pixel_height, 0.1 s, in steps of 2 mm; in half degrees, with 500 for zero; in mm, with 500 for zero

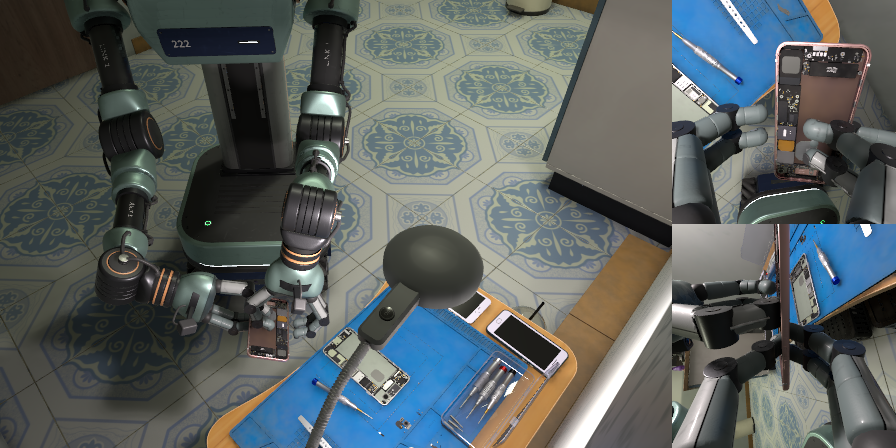R -137 706 476, 91 41 -3, -40 88 -26, 0, tips 0 -5 143, 12 8 146, -12 7 145. L -99 712 443, -23 94 -26, -97 -24 -3, 30, tips 0 25 129, 12 -22 131, -12 -22 131. Camera 1211, -1 72 70, 100 2 0

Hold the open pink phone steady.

R262312252500500500500t500520488i500481491m500483491 L282330250500500500503t500502501i500499500m500499500
